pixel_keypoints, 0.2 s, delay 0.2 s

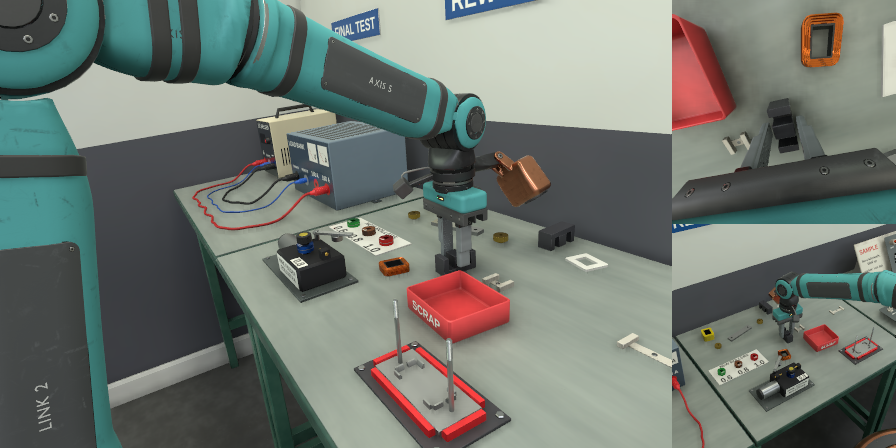R 204 52 739, 12 93 35, -37 -28 89, 35. Camera 357, -12 -93 -34

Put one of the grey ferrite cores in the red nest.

R615433493620538515614533474
